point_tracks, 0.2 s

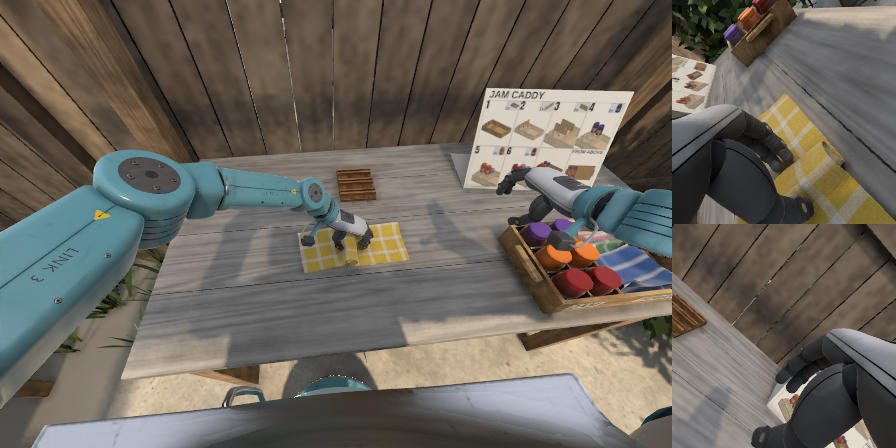R 354 -40 495, -3 30 95, -8 -95 29, 50, tips 15 14 124, 21 79 125, 4 79 125. L 42 60 668, 2 61 80, -100 9 -4, 40, tips 15 -19 124, 21 -75 125, 4 -75 125. Base. Camera 1394, 0 -60 -80
0: (563.0, 175.3, 0.381)
1: (513.4, 219.9, 0.485)
2: (503.4, 188.1, 0.506)
3: (0.015, 0.014, 0.124)
4: (0.021, 0.079, 0.125)
5: (0.004, 0.079, 0.125)
10: (351.8, 217.8, 0.573)
11: (339.4, 245.8, 0.667)
12: (361.2, 243.9, 0.669)
13: (0.015, -0.019, 0.124)
14: (0.021, -0.075, 0.125)
15: (0.004, -0.075, 0.125)
base: (0.000, 0.000, 0.000)

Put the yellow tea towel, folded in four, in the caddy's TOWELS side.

0: (562.9, 175.2, 0.381)
1: (513.4, 219.9, 0.485)
2: (503.4, 188.0, 0.506)
5: (0.004, 0.080, 0.125)
10: (351.7, 219.1, 0.577)
11: (339.4, 246.8, 0.671)
12: (361.0, 244.8, 0.673)
